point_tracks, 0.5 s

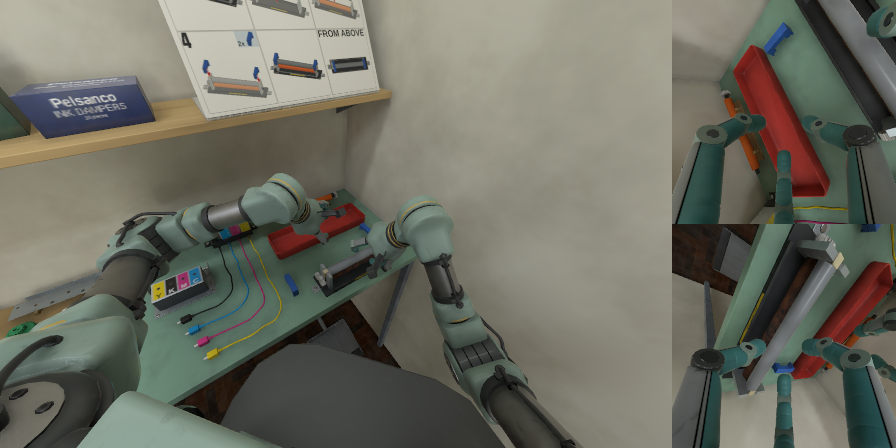R 86 71 611, -29 31 90, -45 -88 16, 48, tips 0 -32 146, 28 16 147, -27 16 146. L -48 5 649, 24 22 94, 49 81 -32, 48, tips 0 32 147, 28 -16 146, -28 -16 146. Base. Head 16 42. Camera 559, 0 -74 -67
0: (389.2, 237.8, 0.502)
1: (372.6, 260.1, 0.605)
2: (360.9, 237.8, 0.616)
3: (0.000, -0.032, 0.146)
4: (0.028, 0.016, 0.147)
5: (-0.027, 0.016, 0.146)
10: (302.8, 213.9, 0.536)
11: (323.8, 234.5, 0.638)
12: (312.9, 215.4, 0.660)
13: (0.000, 0.032, 0.147)
14: (0.028, -0.016, 0.146)
15: (-0.028, -0.016, 0.146)
base: (0.000, 0.000, 0.000)
head: (0.272, 0.733)

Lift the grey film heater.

0: (384.2, 241.0, 0.525)
1: (368.8, 261.6, 0.628)
2: (357.8, 239.9, 0.639)
3: (0.000, -0.031, 0.147)
4: (0.028, 0.016, 0.146)
10: (302.9, 213.9, 0.536)
11: (323.9, 234.5, 0.638)
12: (313.0, 215.4, 0.660)
